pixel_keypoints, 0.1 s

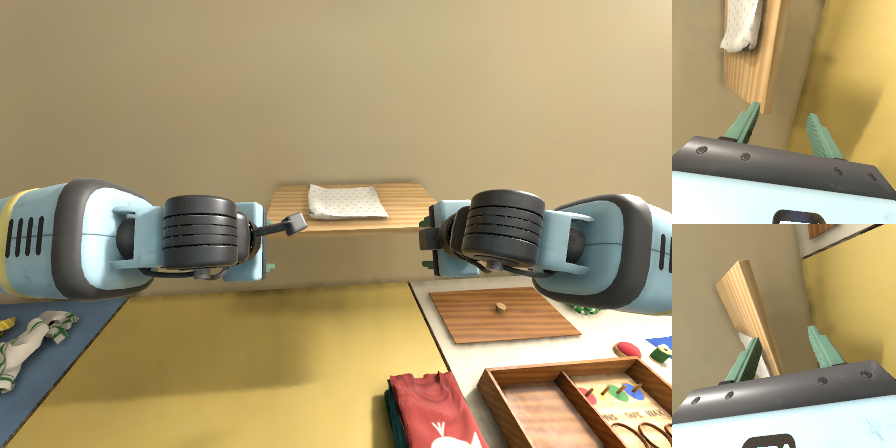R 175 37 482, -3 15 99, 3 99 -15, 65. L -127 41 471, 7 15 99, 3 99 -15, 65. Base. Head 0 30. Camera 704, 0 -87 -50

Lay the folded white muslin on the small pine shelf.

R636533499598513505605585484 L384538504415590487419515508 E500500
